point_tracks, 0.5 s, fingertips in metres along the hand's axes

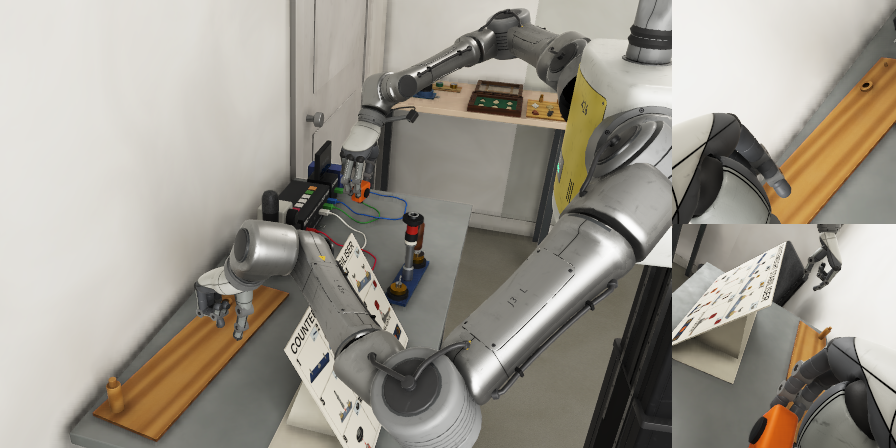R 56 -87 1473, -5 88 48, -51 39 -76, 42, tips 13 18 134, 26 76 135, 6 77 135, -11 47 60. L -184 174 1080, -3 88 47, 77 32 -55, 16, tips 15 -28 135, 17 -73 136, 7 -47 80, -11 -44 71. Base. Camera 1703, 3 -88 -48
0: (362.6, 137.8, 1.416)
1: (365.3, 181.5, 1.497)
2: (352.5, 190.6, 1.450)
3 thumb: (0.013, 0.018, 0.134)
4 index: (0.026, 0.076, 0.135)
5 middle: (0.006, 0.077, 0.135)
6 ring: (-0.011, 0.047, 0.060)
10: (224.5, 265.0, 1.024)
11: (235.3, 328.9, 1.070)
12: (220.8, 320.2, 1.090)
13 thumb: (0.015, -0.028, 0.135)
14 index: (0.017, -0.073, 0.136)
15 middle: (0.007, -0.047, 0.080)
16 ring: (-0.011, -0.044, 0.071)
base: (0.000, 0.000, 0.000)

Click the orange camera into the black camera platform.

0: (411.0, 145.1, 1.422)
1: (409.4, 189.2, 1.498)
2: (403.2, 196.9, 1.460)
3 thumb: (0.016, 0.061, 0.120)
4 index: (0.023, 0.055, 0.129)
5 middle: (0.006, 0.056, 0.127)
10: (224.5, 265.1, 1.024)
11: (235.2, 329.0, 1.070)
12: (220.9, 320.3, 1.090)
13 thumb: (0.015, -0.027, 0.135)
15 middle: (0.007, -0.047, 0.079)
base: (0.000, 0.000, 0.001)
